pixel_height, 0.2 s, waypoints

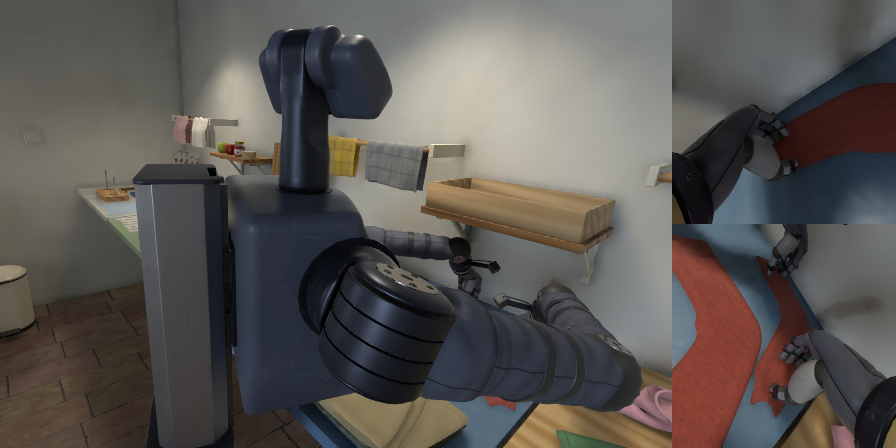R 490 533 794, 0 100 -1, 27 1 96, 42, tips 15 18 124, 21 75 126, 4 76 125, -12 76 122, -28 78 109. L 447 533 1053, 0 100 0, -69 0 -73, 38, tips 15 -21 124, 21 -73 125, 4 -73 125, -12 -74 122, -28 -76 109. Base. Camera 556, 1 27 96, 100 -5 0

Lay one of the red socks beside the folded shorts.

R520353019501500501500t500500500i500500499m500500500r500500500l500500500 L467302021500500499501t500500500i500500500m500500501r500500500l500500500 B500500500
